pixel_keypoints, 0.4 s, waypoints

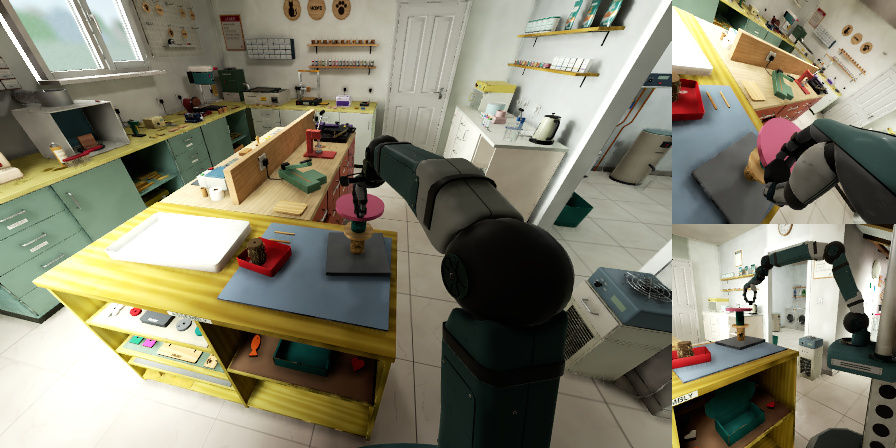R 72 -47 732, 0 81 58, -14 -58 80, 32, tips 15 22 124, 21 69 125, 4 70 125. Base. Head 0 36. Camera 1537, 0 -81 -59

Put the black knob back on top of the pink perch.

R525394591525452593522445574t501512497i500491498m500496499 B500500500
